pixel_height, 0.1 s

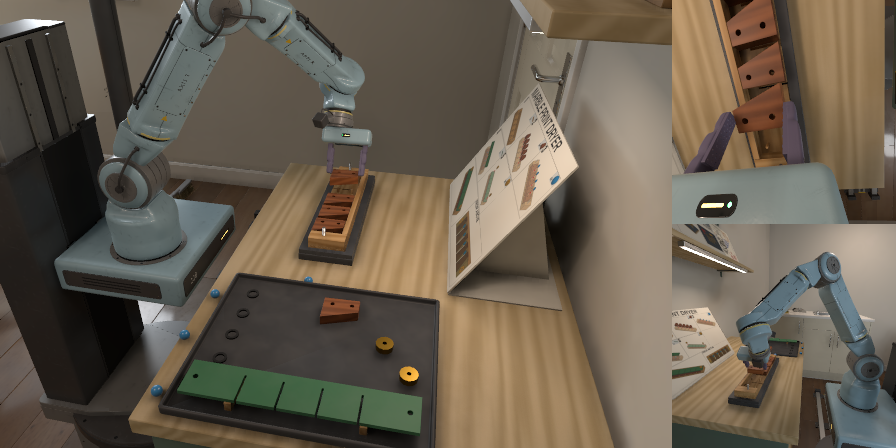R 3 487 1020, -9 85 -52, -98 1 18, 58. Base. Camera 575, 1 53 85, 100 -2 0

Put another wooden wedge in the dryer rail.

R331169081501503500490 B500500500
